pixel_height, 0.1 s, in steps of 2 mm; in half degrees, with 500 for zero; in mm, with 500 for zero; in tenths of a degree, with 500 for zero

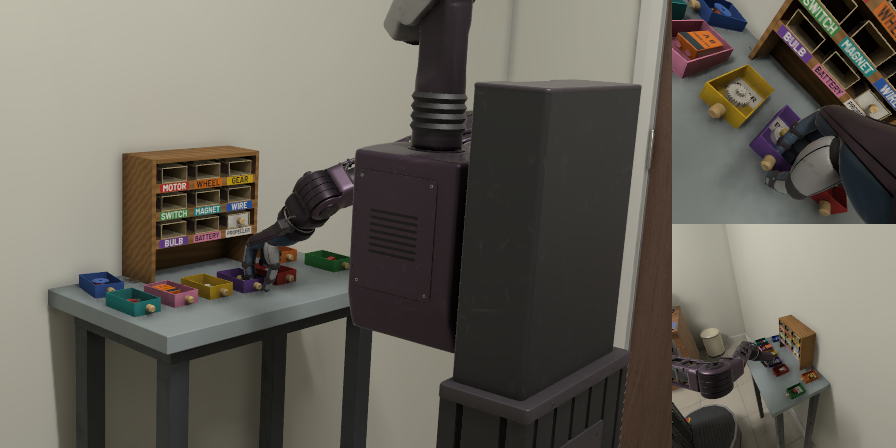R -108 433 1592, -7 100 6, -76 -9 64, 12, tips 13 27 105, 20 52 105, 5 52 105, -8 34 55, -18 33 50. Base. Camera 1297, 1 20 98, 100 -5 0

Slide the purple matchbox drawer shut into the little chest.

R260282432500500500493t500505500i500496500m500495500r500500500l500500499 B500500500
